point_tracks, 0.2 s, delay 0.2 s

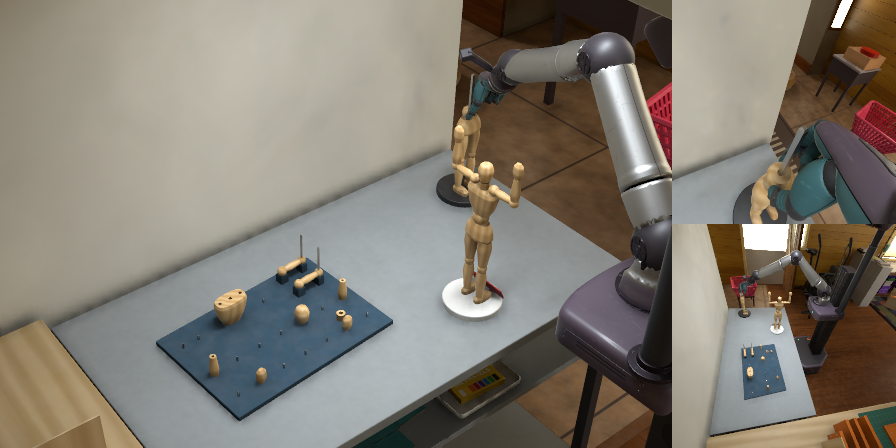R 314 -267 2445, -37 68 63, 21 -60 77, 16, tips 14 25 124, 15 67 125, 6 45 63, -10 43 56, -22 42 51. Base. Camera 1517, 0 -79 -61
0: (493.5, 68.6, 2.370)
1: (468.7, 112.5, 2.431)
2: (470.4, 104.5, 2.459)
3: (0.014, 0.025, 0.124)
4: (0.015, 0.067, 0.125)
5: (0.006, 0.045, 0.063)
6: (-0.010, 0.043, 0.056)
7: (-0.022, 0.042, 0.051)
base: (0.000, 0.000, 0.000)

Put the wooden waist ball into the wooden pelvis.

0: (493.4, 68.8, 2.369)
1: (468.6, 112.9, 2.430)
2: (470.3, 104.4, 2.460)
3: (0.014, 0.023, 0.124)
4: (0.015, 0.069, 0.125)
6: (-0.010, 0.042, 0.056)
7: (-0.022, 0.042, 0.050)
